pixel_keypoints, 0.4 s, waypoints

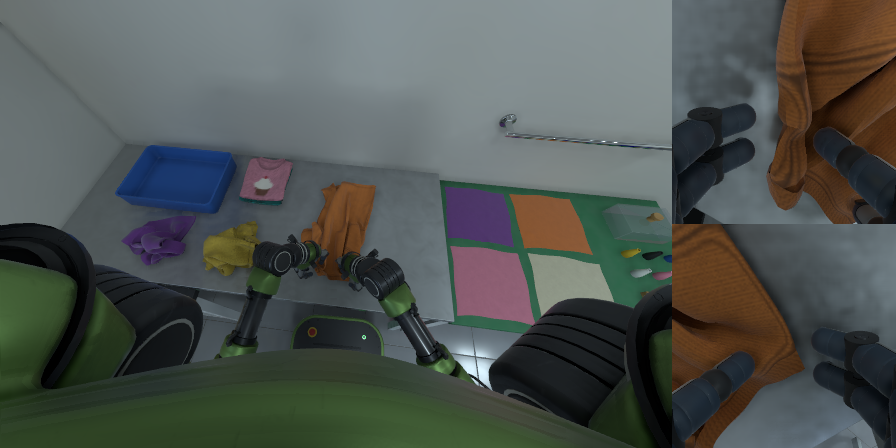R 41 171 761, -10 42 90, 66 71 -26, 34, tips 0 -27 146, 12 25 147, -12 25 147. L -72 142 776, 11 44 89, 80 -57 18, 35, tips 0 27 146, 12 -25 147, -12 -25 146. Base. Head 5 62. Camera 784, 0 -47 -88

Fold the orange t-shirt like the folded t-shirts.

R522571485t500500500i500500500m500500500 L465560482481566485465584483i500500500m500500500 B500500500
